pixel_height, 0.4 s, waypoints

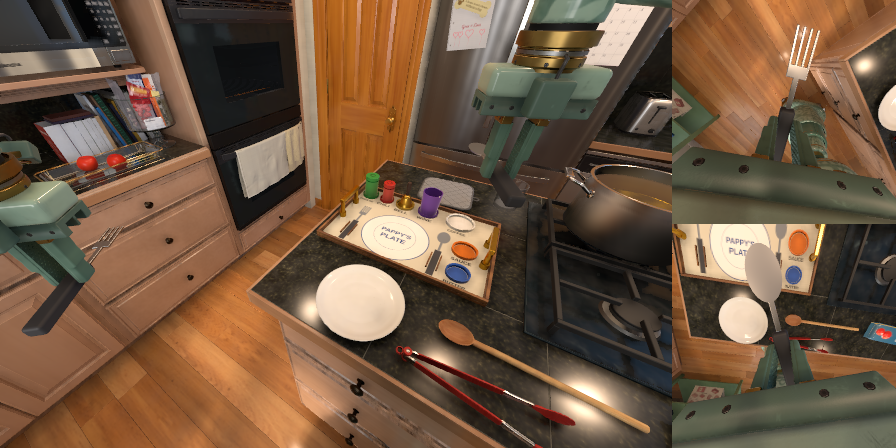R 226 157 317, 0 100 0, 98 -1 -18, 19. L -350 255 214, 0 100 0, 98 0 18, 19. Base. Head -10 39. Camera 505, 0 63 78, 100 0 0

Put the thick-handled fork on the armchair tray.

R494173337500502500481 L068272250500500500481 B500500500
